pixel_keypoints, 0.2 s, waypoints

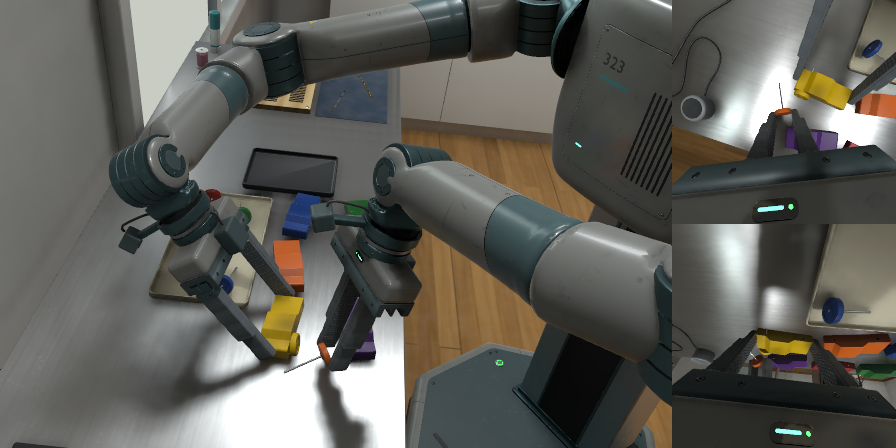R -83 127 876, 52 73 45, 17 -60 78, 99. L -2 159 825, -33 80 50, -38 -60 71, 28. Camera 1491, 8 -78 -62

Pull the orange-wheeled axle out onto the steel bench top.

R384546500427685505447599495 L528590510491680504501713514
